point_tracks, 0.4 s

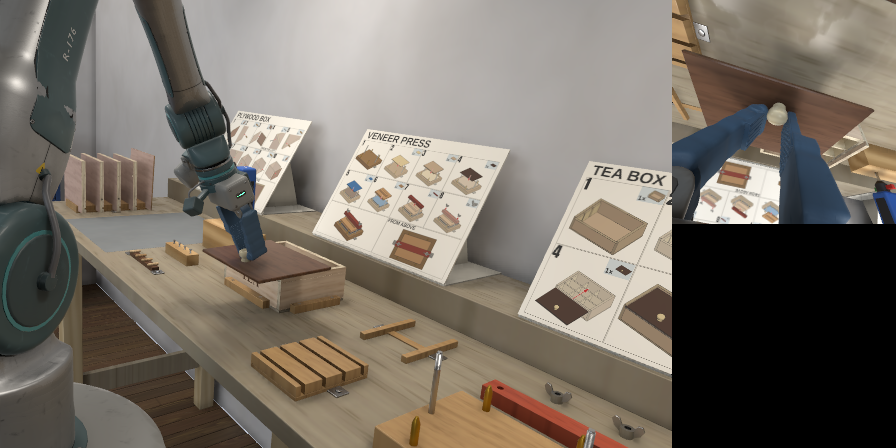R -157 45 992, 26 85 46, -63 -22 75, 22. Base. Camera 398, 9 -97 -22
0: (223.3, 189.6, 0.936)
1: (253.1, 251.2, 0.976)
2: (241.3, 245.3, 1.007)
base: (0.000, 0.000, 0.000)

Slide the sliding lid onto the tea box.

0: (174.4, 183.4, 0.959)
1: (202.3, 242.4, 1.008)
2: (197.5, 239.7, 1.023)
